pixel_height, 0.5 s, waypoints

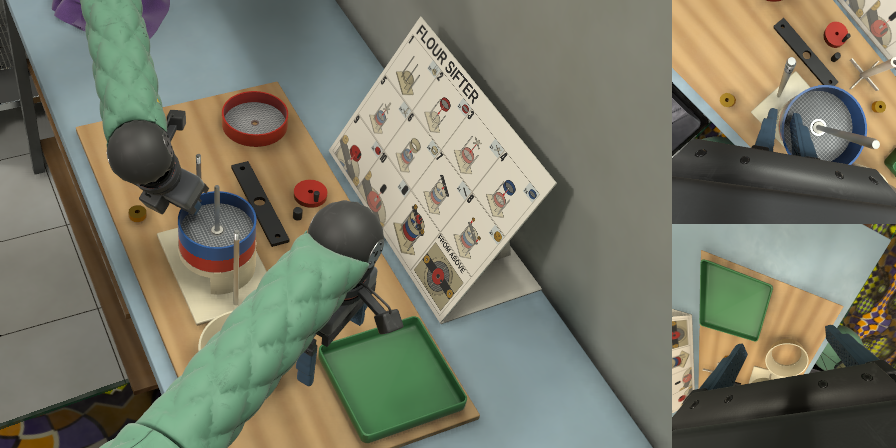R 81 1153 852, -1 100 0, -55 0 -84, 110. L -139 1239 1174, 24 88 40, 86 0 -51, 20. Base. Camera 1369, 6 73 68, 100 -7 0

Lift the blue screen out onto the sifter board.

R331344216500500500500 L185205123500500500480 B500500500
